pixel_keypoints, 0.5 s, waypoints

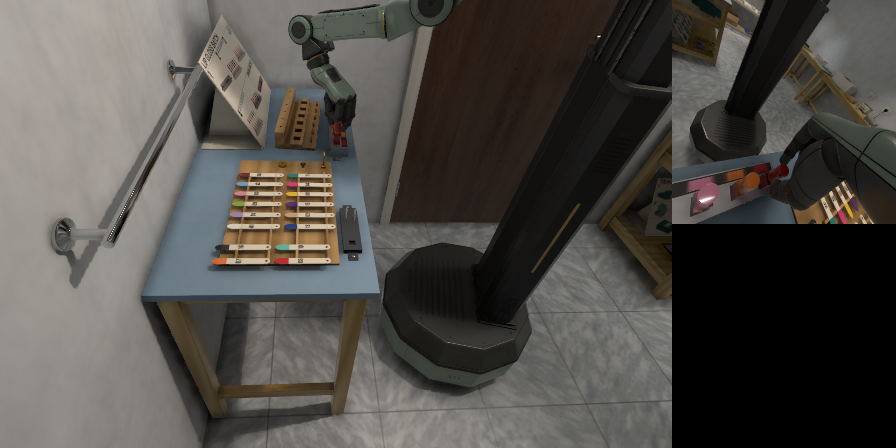R 6 -305 1109, -7 72 69, 76 49 -43, 14, tips 20 33 148, 20 80 150, 8 53 89, -13 48 79. Base. Camera 1415, 6 -72 -69

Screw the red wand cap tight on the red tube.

R504289498497345497506349501t500500500i500500500m500500500r500500500 B500500500
